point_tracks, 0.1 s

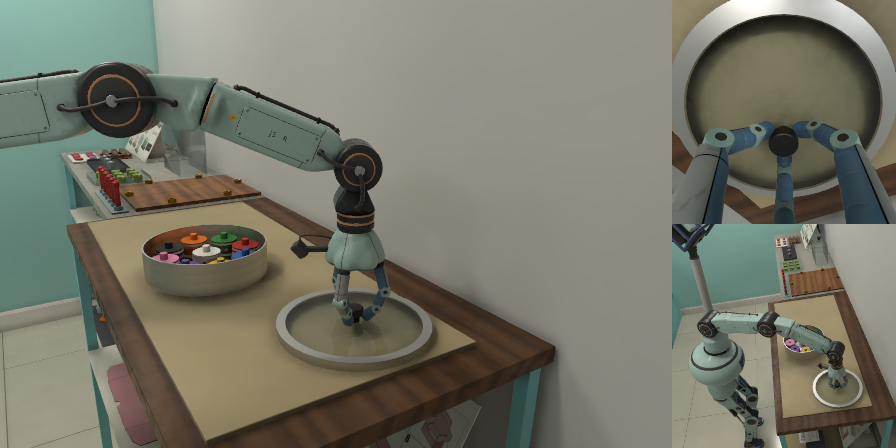R 31 149 880, 0 95 30, 47 -27 84, 24, tips 0 -20 145, 17 10 145, -17 10 146. Base. Camera 444, 1 -95 -30
0: (354.2, 244.4, 0.844)
1: (347.4, 317.2, 0.862)
2: (358.8, 306.6, 0.899)
3: (0.000, -0.020, 0.145)
4: (0.017, 0.010, 0.145)
5: (-0.017, 0.010, 0.146)
base: (0.000, 0.000, 0.000)

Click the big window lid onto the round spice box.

0: (353.7, 241.2, 0.842)
1: (349.1, 312.3, 0.867)
2: (356.6, 305.3, 0.891)
3: (0.000, -0.001, 0.136)
4: (-0.007, -0.004, 0.130)
5: (0.008, -0.005, 0.130)
